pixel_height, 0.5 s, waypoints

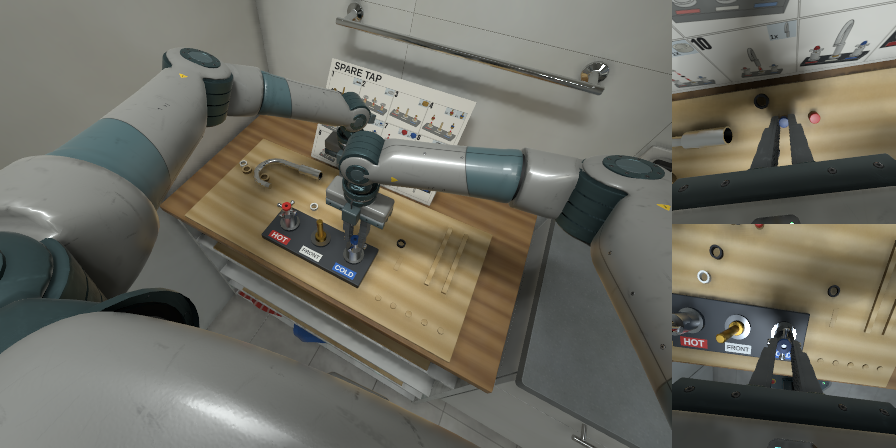R 46 623 370, 0 100 0, 87 0 -50, 23. L 36 708 606, 0 100 0, 87 0 -50, 15. Base. Head 24 56. Camera 739, 0 84 55, 100 0 0

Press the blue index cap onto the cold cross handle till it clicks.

R355236120500500500514 L347185030500500500492 B500500500
